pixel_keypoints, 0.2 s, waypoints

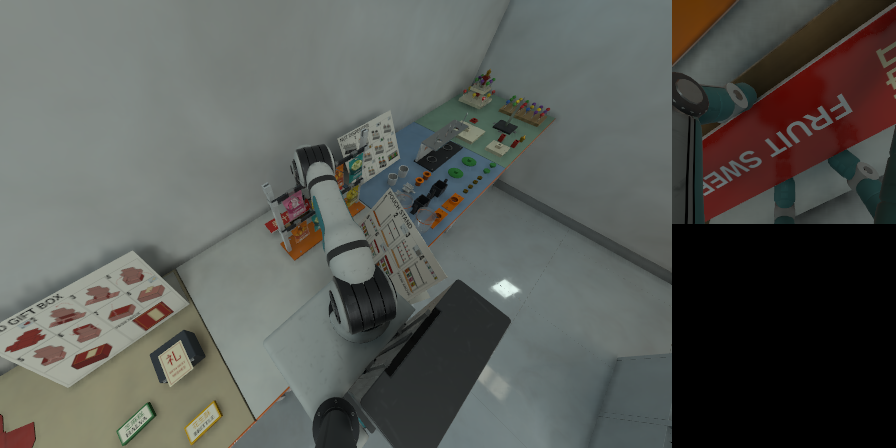R -161 -105 1193, -1 56 83, -64 -64 42, 73, tips 0 -45 147, 110 -36 131, 26 36 146, -26 36 147, -108 -35 133. Base. Camera 959, 0 -57 -82

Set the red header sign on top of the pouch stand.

R467446499473475502465463496t500524491i494502505m488482493r512482493l505502505 B500500500
